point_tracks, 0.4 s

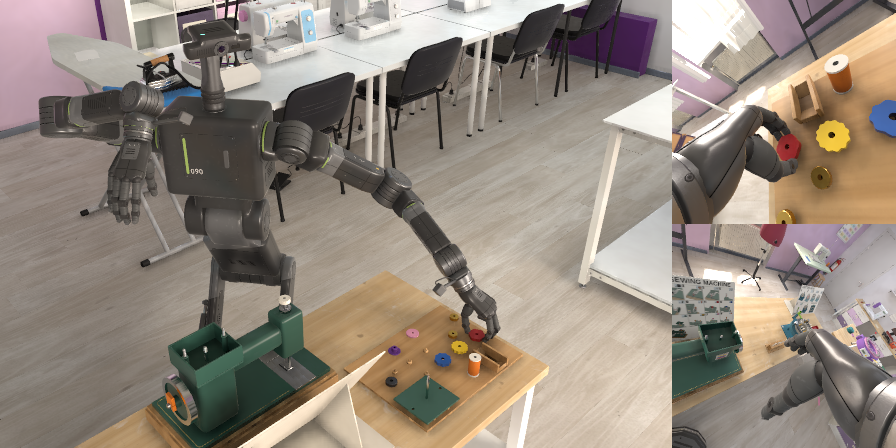R -413 -42 1495, 1 85 52, -17 52 -84, 96, tips 15 -12 123, 21 106 124, 4 106 125, -13 107 122, -28 104 102. L 386 298 1904, 1 85 52, -84 -28 46, 37, tips 15 -21 124, 24 -73 125, 6 -72 125, -10 -40 61, -21 -40 55. Base. Camera 1280, -1 -85 -52
0: (133.3, 153.1, 1.432)
1: (152.8, 190.7, 1.544)
2: (131.2, 217.5, 1.447)
3: (0.015, -0.012, 0.123)
4: (0.021, 0.106, 0.124)
5: (0.004, 0.106, 0.125)
6: (-0.013, 0.107, 0.122)
7: (-0.028, 0.104, 0.102)
10: (480.5, 297.3, 1.841)
11: (466.5, 328.6, 1.917)
12: (485.9, 335.8, 1.891)
13: (0.015, -0.021, 0.124)
14: (0.024, -0.073, 0.125)
15: (0.006, -0.072, 0.125)
16: (-0.010, -0.040, 0.061)
17: (-0.021, -0.040, 0.055)
base: (0.000, 0.000, 0.000)

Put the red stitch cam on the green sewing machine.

0: (133.3, 153.1, 1.432)
1: (152.8, 190.7, 1.544)
2: (131.2, 217.5, 1.446)
10: (480.0, 290.4, 1.829)
11: (469.2, 323.4, 1.901)
12: (483.4, 328.8, 1.880)
13: (0.017, -0.036, 0.121)
14: (0.023, -0.065, 0.123)
15: (0.006, -0.066, 0.123)
16: (-0.010, -0.041, 0.057)
17: (-0.021, -0.041, 0.052)
